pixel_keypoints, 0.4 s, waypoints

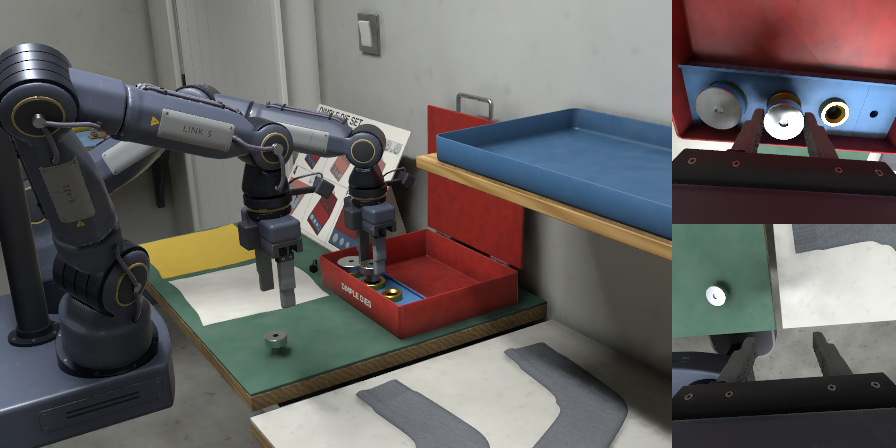R -87 98 1263, 7 94 33, 47 26 -84, 65. L 67 73 1582, 6 95 32, 47 25 -84, 45. Base. Camera 1514, -6 -94 -32

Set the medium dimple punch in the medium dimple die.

R433483500 L532480504543578507528565501 B500500500
